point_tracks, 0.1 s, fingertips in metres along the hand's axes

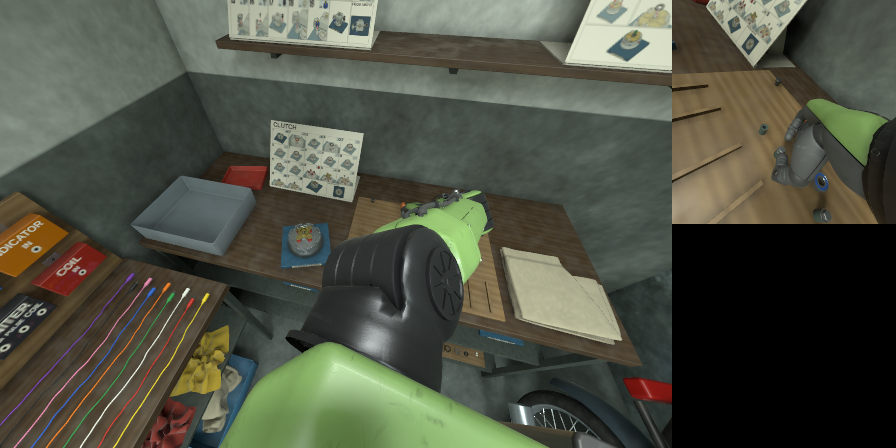R 293 1 935, -13 66 74, -32 -73 60, 12, tips 17 27 107, 18 66 108, 6 43 74, -10 40 66. Base. Head -66 52. Camera 768, 0 -61 -79
0: (416.7, 202.1, 0.847)
1: (407.2, 226.0, 0.926)
2: (403.3, 220.3, 0.945)
3 thumb: (0.017, 0.027, 0.107)
4 index: (0.018, 0.066, 0.108)
5 middle: (0.006, 0.043, 0.074)
6 ring: (-0.010, 0.040, 0.066)
base: (0.000, 0.000, 0.000)
head: (-1.153, 0.909)

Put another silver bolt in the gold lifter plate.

0: (416.2, 203.6, 0.851)
1: (406.7, 226.9, 0.931)
2: (403.0, 221.1, 0.950)
